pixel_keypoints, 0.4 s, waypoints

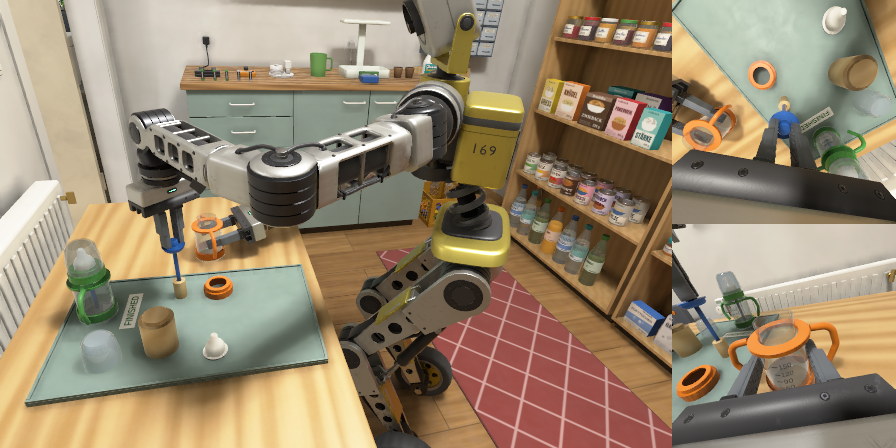R -298 30 954, -88 34 -34, -47 -45 76, 56. L -309 27 766, -6 87 49, -58 37 -72, 17. Base. Camera 1279, 6 -87 -49

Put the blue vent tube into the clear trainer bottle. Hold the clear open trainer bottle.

R421492500376527506370508494 L334378521339471527347465512 B500500500
